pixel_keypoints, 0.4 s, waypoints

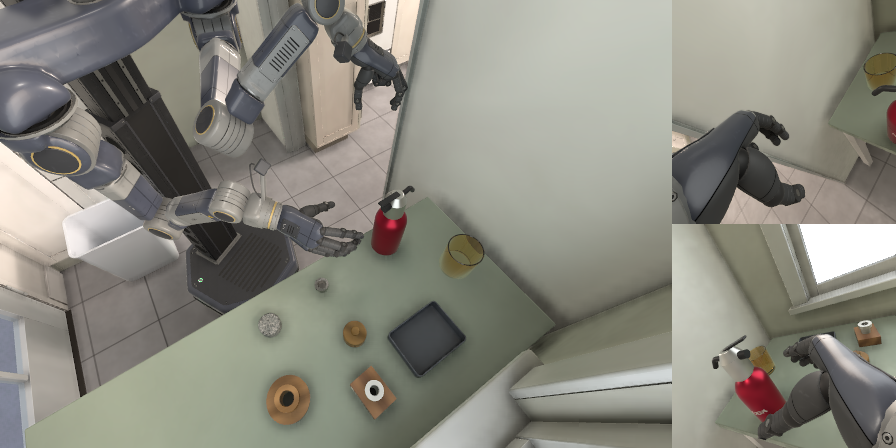R 15 -7 678, 80 -12 59, 51 65 -56, 96, tips 15 -9 124, 21 102 125, 4 102 125, -13 103 122, -28 101 103. L 93 -274 709, 1 53 85, -100 7 -3, 64, tips 15 -7 125, 24 -86 126, 6 -86 125, -10 -40 66, -21 -39 60. Camera 736, -1 -53 -85

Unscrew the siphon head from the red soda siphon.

R464525597506485548523543566t500500500i500500500m500501500r500500500 L562302409532370438574386407t500500500i500500500m500499500r500501500l501499500
